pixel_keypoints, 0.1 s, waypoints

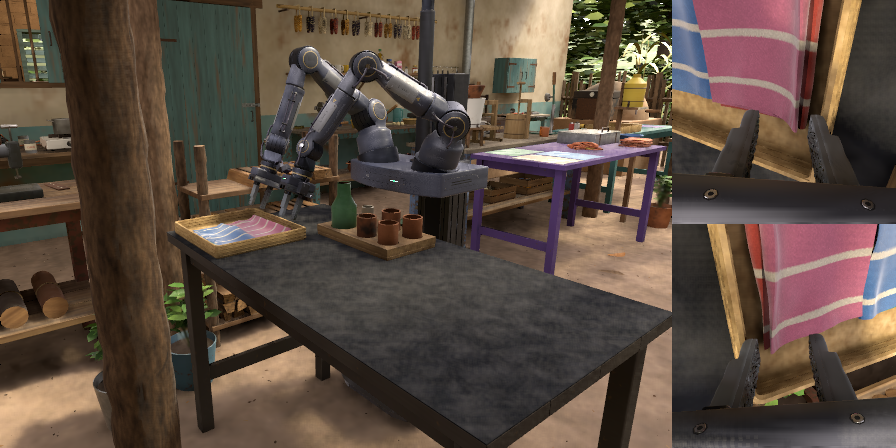R -281 -73 1756, -32 95 1, -72 -24 -65, 37. L -156 -31 1599, -32 95 1, 72 24 65, 37. Base. Camera 480, -1 -96 -27

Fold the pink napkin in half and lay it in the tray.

R426405487426457493407450485 L457416485457473492438465484 B500500500
